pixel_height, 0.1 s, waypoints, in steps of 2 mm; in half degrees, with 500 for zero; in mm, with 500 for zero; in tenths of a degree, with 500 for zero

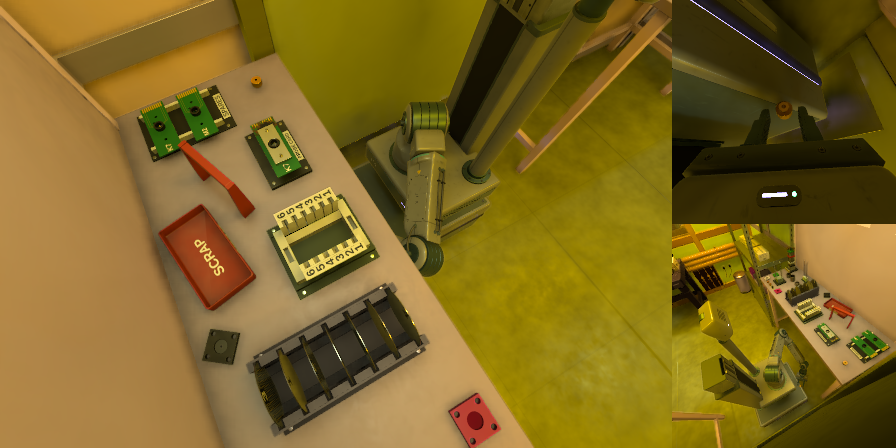R 29 1164 593, 18 79 59, -95 -1 30, 40. Base. Camera 1440, -3 93 37, 100 4 0

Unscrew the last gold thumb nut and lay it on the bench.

R353195136500499500500 B500500500
